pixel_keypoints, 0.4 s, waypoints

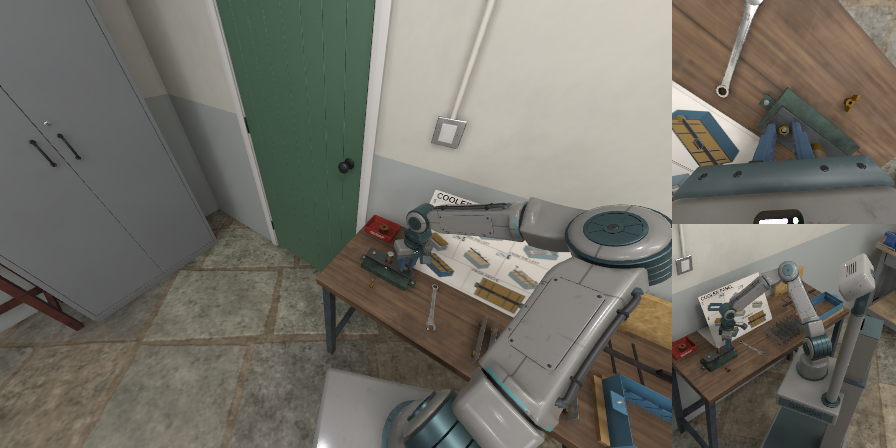R 245 149 784, 0 74 67, -99 9 -10, 22. Base. Camera 711, 0 -74 -67

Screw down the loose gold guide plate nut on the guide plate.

R577527500571562498566563501 B500500500
